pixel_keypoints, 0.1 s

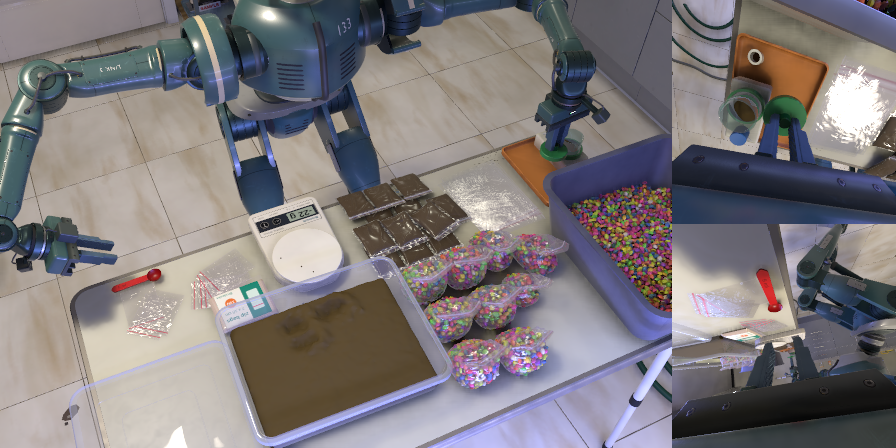R -446 55 1450, 76 16 63, -37 -70 62, 27. L 483 -180 1634, 2 65 76, -88 37 -29, 14. Base. Camera 1233, -2 -65 -76

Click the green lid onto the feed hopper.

R212528500 L743289497727356499734351496 B500500500
